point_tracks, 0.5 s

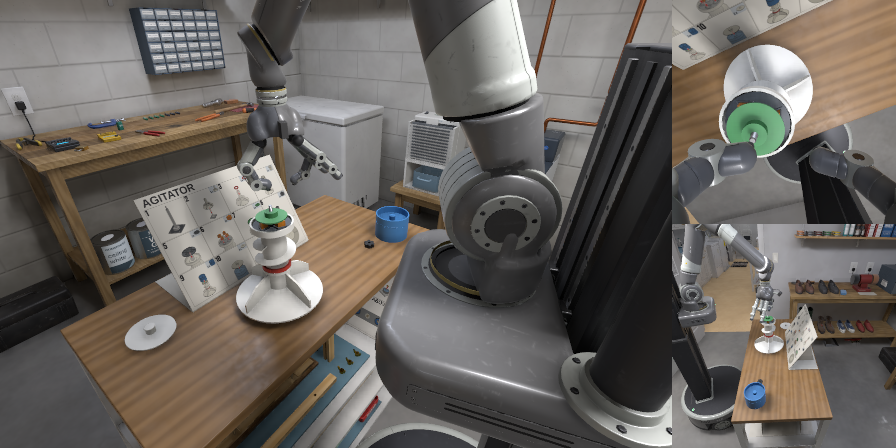R -121 -86 766, 3 87 50, 90 -23 36, 43, tips 0 -35 158, 30 119 162, 0 31 159, -30 124 157. Base. Camera 605, -1 -87 -49
0: (274.6, 130.5, 0.706)
1: (267.0, 187.1, 0.755)
2: (293.9, 181.7, 0.777)
3: (0.000, -0.035, 0.158)
4: (0.030, 0.119, 0.162)
5: (0.000, 0.031, 0.159)
6: (-0.030, 0.124, 0.157)
base: (0.000, 0.000, 0.000)

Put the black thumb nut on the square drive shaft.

0: (313.5, 137.2, 0.784)
1: (307.3, 189.9, 0.823)
2: (324.5, 181.4, 0.865)
3: (0.000, -0.034, 0.158)
4: (0.030, 0.125, 0.156)
5: (0.000, 0.032, 0.160)
base: (0.000, 0.000, -0.001)
